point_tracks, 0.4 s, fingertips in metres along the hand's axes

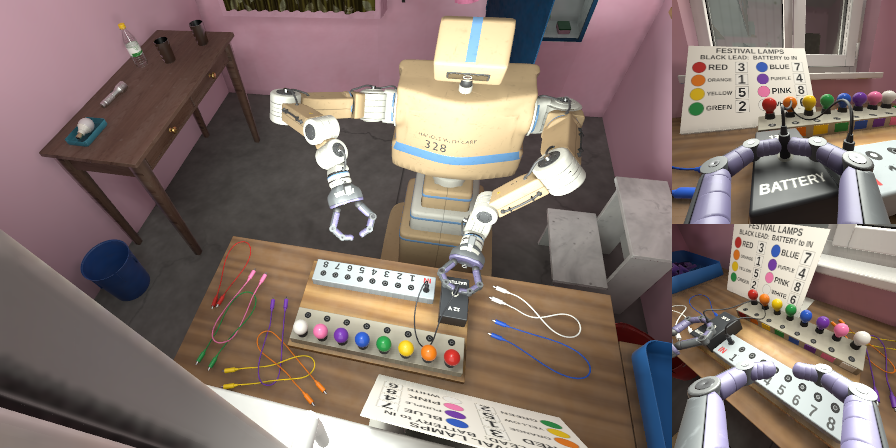R 57 40 1039, 29 95 -7, -95 28 -10, 16, tips 0 -17 130, 0 16 130. L 314 180 1040, -43 75 -50, -90 -30 32, 5, tips 0 11 130, 0 -10 130. Base. Camera 1048, -10 -60 -80
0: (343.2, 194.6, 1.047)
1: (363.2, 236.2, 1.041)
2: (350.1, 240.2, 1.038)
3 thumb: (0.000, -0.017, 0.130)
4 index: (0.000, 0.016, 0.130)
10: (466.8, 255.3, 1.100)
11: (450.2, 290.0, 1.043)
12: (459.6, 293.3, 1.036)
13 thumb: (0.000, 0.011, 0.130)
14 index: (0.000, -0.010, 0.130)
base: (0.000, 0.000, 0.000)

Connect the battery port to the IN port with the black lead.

0: (343.0, 194.9, 1.048)
1: (363.0, 236.5, 1.042)
2: (349.8, 240.5, 1.038)
4 index: (0.000, 0.017, 0.131)
10: (466.8, 255.5, 1.101)
11: (451.1, 290.3, 1.044)
12: (458.7, 293.0, 1.037)
13 thumb: (0.000, -0.007, 0.117)
14 index: (0.000, 0.017, 0.109)
